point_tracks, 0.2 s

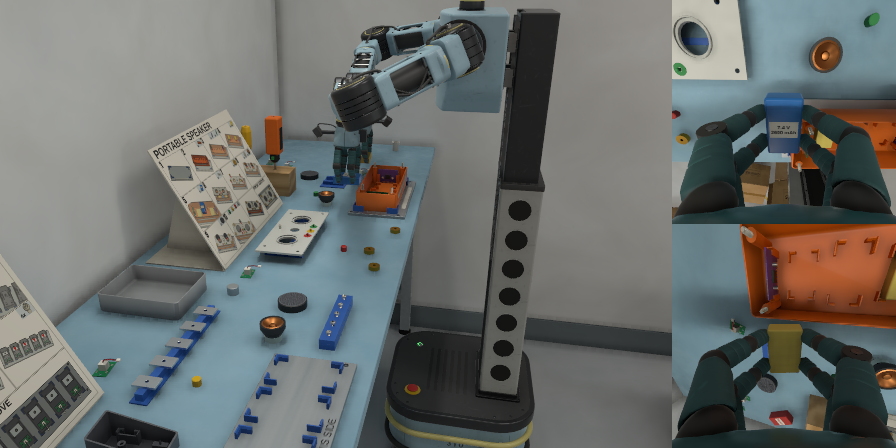R 75 -206 1755, 6 78 62, -21 62 -76, 29, tips 19 -21 130, 19 24 131, -19 23 131, -19 -22 130. L 30 -129 1565, 0 92 39, 22 -38 90, 31, tips 19 23 130, 19 -24 131, -19 -24 131, -19 23 131. Base. Camera 597, -1 -92 -39
0: (358.9, 116.8, 1.681)
1: (361.9, 148.7, 1.774)
2: (359.0, 157.5, 1.737)
3: (0.019, -0.021, 0.130)
4: (0.019, 0.024, 0.131)
5: (-0.019, 0.023, 0.131)
6: (-0.019, -0.022, 0.130)
10: (346.7, 129.2, 1.519)
11: (348.4, 171.1, 1.588)
12: (344.5, 177.0, 1.543)
13: (0.019, 0.023, 0.130)
14: (0.019, -0.024, 0.131)
15: (-0.019, -0.024, 0.131)
16: (-0.019, 0.023, 0.131)
base: (0.000, 0.000, 0.000)

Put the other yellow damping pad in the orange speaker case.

0: (358.2, 117.1, 1.681)
1: (360.8, 150.3, 1.768)
2: (358.8, 156.4, 1.743)
3: (0.019, 0.008, 0.116)
4: (0.019, -0.022, 0.102)
5: (-0.019, -0.021, 0.102)
6: (-0.019, 0.022, 0.102)
10: (345.8, 129.3, 1.518)
11: (347.1, 172.1, 1.581)
12: (344.4, 176.2, 1.549)
13: (0.019, -0.007, 0.117)
14: (0.019, 0.022, 0.100)
15: (-0.019, 0.022, 0.100)
16: (-0.019, -0.021, 0.102)
base: (-0.047, 0.006, -0.001)
